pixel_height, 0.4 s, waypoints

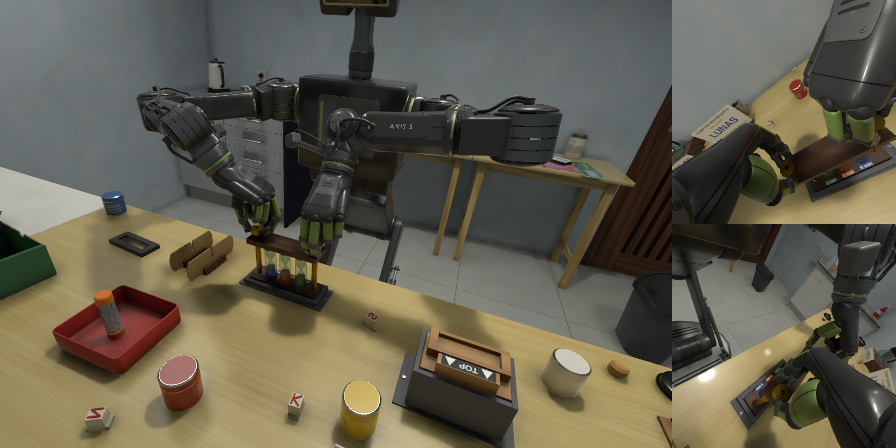R -140 332 581, 0 100 1, 100 0 -1, 18, tips 15 30 124, 24 62 126, 6 64 125, -10 40 61, -21 40 55. L -16 334 528, 1 100 2, 30 -2 95, 18, tips 15 -28 124, 24 -63 126, 6 -61 124, -10 -40 63, -21 -39 56. Base. Camera 466, 3 48 88, 100 -7 0

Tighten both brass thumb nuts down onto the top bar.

R256226133500586501486t501513496i499493498m500494498r500500497l500500498 L315244132500586502485t501486496i499510497m500506498r500500496l500500497 B501501500
